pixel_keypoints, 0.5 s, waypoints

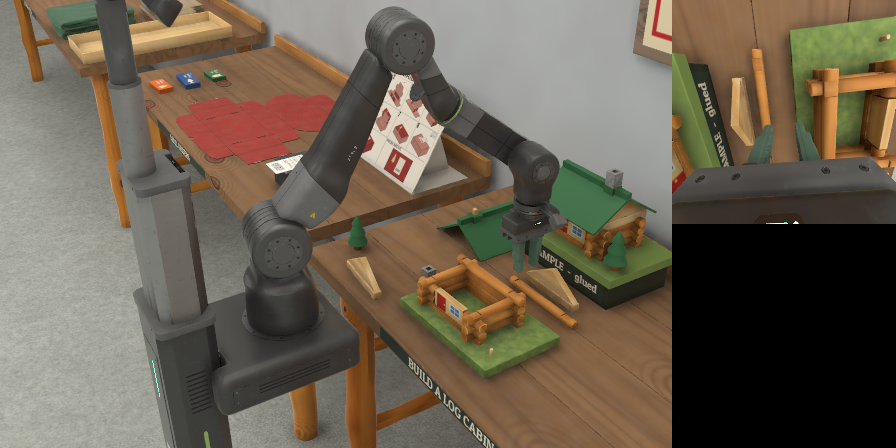R 392 81 1666, 4 86 50, -87 28 -40, 30. Base. Camera 1036, -4 -86 -50

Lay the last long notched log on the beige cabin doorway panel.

R712490509717560508698570509 B500500500
